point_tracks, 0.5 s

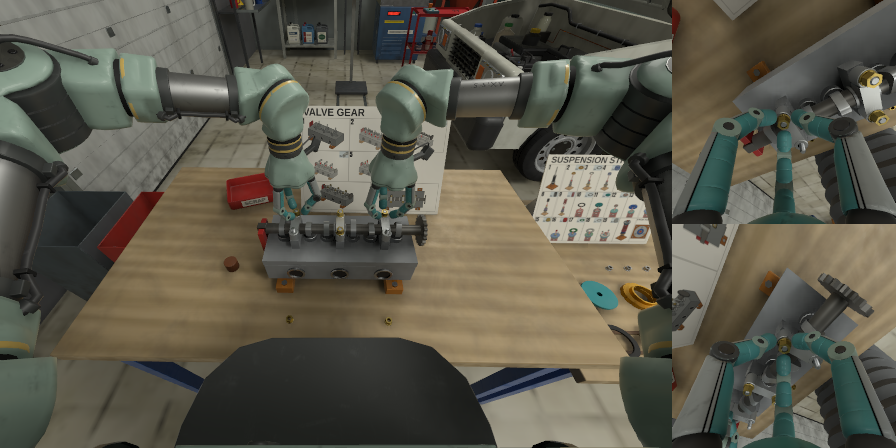R 109 -31 565, 0 67 74, 6 74 -67, 21, tips 0 -19 147, 16 9 147, -16 9 147. L -90 -33 566, 0 67 75, 100 2 -1, 20, tips 0 18 147, 16 -9 147, -16 -9 147. Base. Head 0 48. Camera 1415, 0 -67 -75
0: (393.0, 163.7, 0.476)
1: (382.2, 202.6, 0.579)
2: (385.8, 215.6, 0.551)
3: (0.000, -0.019, 0.147)
4: (0.016, 0.009, 0.147)
5: (-0.016, 0.009, 0.147)
10: (287.6, 162.9, 0.477)
11: (304.0, 208.2, 0.566)
12: (286.0, 207.9, 0.566)
13: (0.000, 0.018, 0.147)
14: (0.016, -0.009, 0.147)
15: (-0.016, -0.009, 0.147)
base: (0.000, 0.000, 0.000)
head: (-0.002, 0.836)

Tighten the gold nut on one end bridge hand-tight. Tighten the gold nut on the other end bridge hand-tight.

0: (393.6, 163.7, 0.475)
1: (374.9, 207.2, 0.568)
2: (393.5, 210.8, 0.561)
4: (0.016, 0.009, 0.146)
5: (-0.016, 0.008, 0.147)
10: (287.3, 163.2, 0.477)
11: (299.0, 202.5, 0.579)
12: (290.8, 214.3, 0.554)
head: (-0.003, 0.834)
